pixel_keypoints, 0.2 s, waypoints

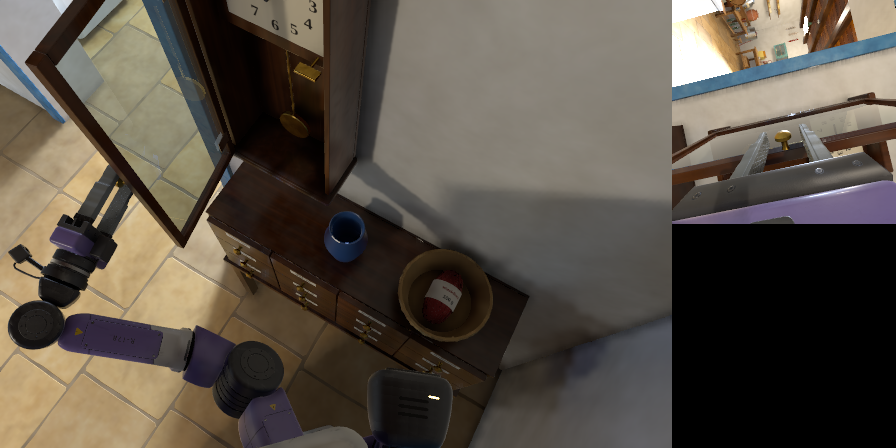R -375 -72 856, 32 -87 36, 1 -38 -92, 52. Camera 2191, 2 -38 -92

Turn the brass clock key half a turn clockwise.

R248531498
